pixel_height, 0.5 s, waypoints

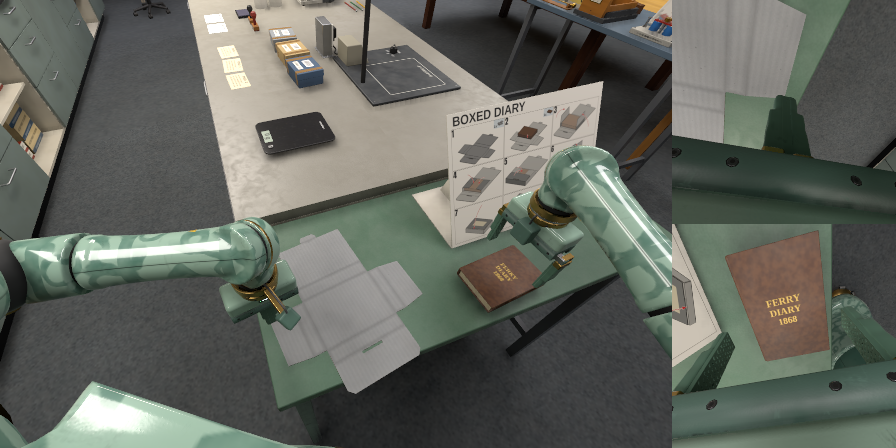R 348 508 345, 0 100 -1, 41 -1 -91, 110. L -121 551 243, 0 100 0, -88 0 -48, 0. Base. Camera 609, 0 77 64, 100 0 0

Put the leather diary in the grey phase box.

R502274036500500500500 L269315058 B500500500
